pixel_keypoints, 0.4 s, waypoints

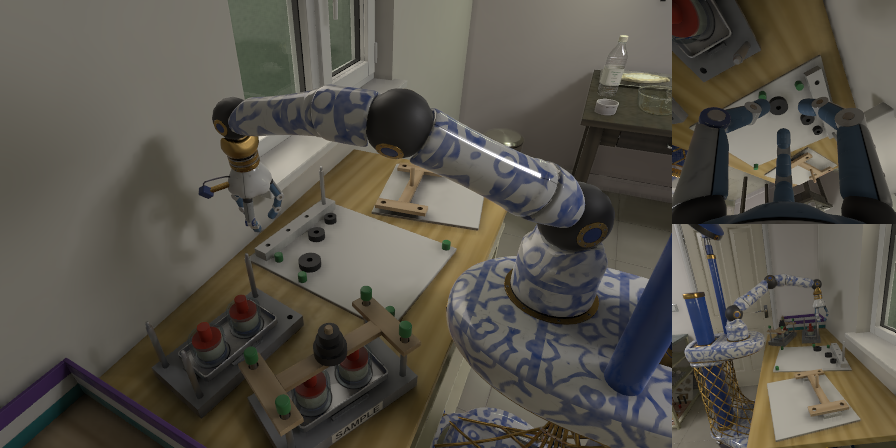R -170 -14 970, 6 70 71, 5 -71 70, 38, tips 0 -27 147, 23 14 146, -24 13 146. Base. Camera 744, -5 -82 -58

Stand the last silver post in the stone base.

R447379615454452605450428604t500500500i500500500m499501500 B500500500
